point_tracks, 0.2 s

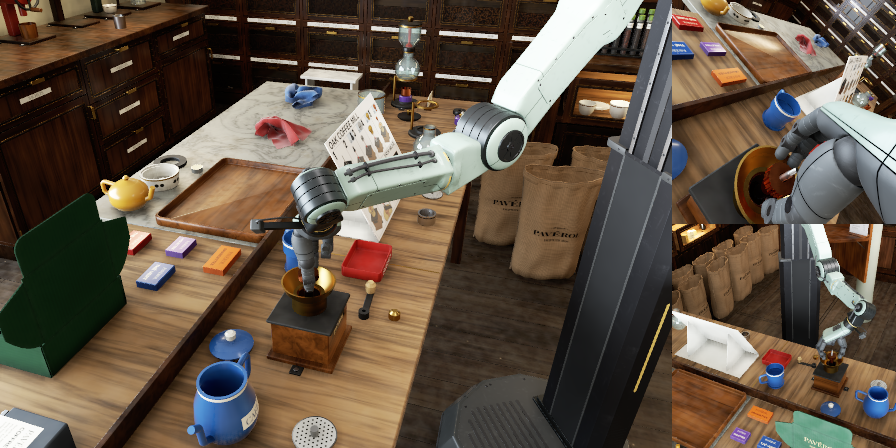R -52 92 1074, 0 86 52, -6 -51 86, 50, tips 19 22 149, 31 91 150, 8 91 150, -13 48 79. Base. Camera 817, 0 -86 -52
0: (305.8, 216.8, 1.012)
1: (307.8, 282.1, 1.044)
2: (307.3, 260.6, 1.104)
3: (0.019, 0.022, 0.149)
4: (0.031, 0.091, 0.150)
5: (0.008, 0.091, 0.150)
6: (-0.013, 0.048, 0.079)
base: (0.000, 0.000, 0.000)

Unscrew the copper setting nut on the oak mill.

0: (305.9, 217.0, 1.012)
1: (307.8, 281.2, 1.047)
2: (307.3, 261.6, 1.101)
3: (0.019, 0.026, 0.149)
4: (0.031, 0.087, 0.150)
5: (0.008, 0.086, 0.150)
6: (-0.013, 0.049, 0.079)
